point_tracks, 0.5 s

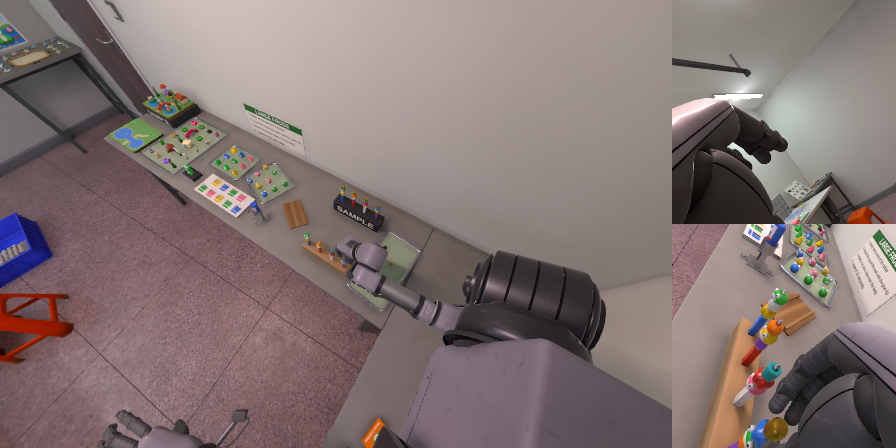R 35 130 873, 1 50 87, -62 -68 39, 21, tips 15 29 124, 22 65 125, 5 65 125, -11 40 66, -27 37 59. L -378 407 457, -77 13 63, 58 56 59, 96, tips 15 12 123, 26 -105 124, 5 -106 125, -16 -106 122, -40 -102 103. Base. Camera 983, 0 -50 -87
0: (344.9, 243.6, 0.769)
1: (347.4, 260.4, 0.865)
2: (340.6, 252.6, 0.881)
3: (0.015, 0.029, 0.124)
4: (0.022, 0.065, 0.125)
5: (0.005, 0.065, 0.125)
6: (-0.011, 0.040, 0.066)
7: (-0.027, 0.037, 0.059)
10: (167.3, 452.5, 0.382)
11: (178.0, 423.4, 0.491)
12: (116.7, 421.8, 0.423)
13: (0.015, 0.012, 0.123)
14: (0.026, -0.105, 0.124)
15: (0.005, -0.106, 0.125)
16: (-0.016, -0.106, 0.122)
17: (-0.040, -0.102, 0.103)
base: (0.000, 0.000, 0.000)

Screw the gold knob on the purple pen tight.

0: (345.5, 243.4, 0.769)
1: (349.3, 257.1, 0.871)
2: (338.8, 255.6, 0.874)
3: (0.014, 0.029, 0.124)
7: (-0.027, 0.037, 0.060)
10: (167.2, 452.3, 0.382)
11: (177.9, 423.4, 0.491)
12: (116.5, 421.8, 0.422)
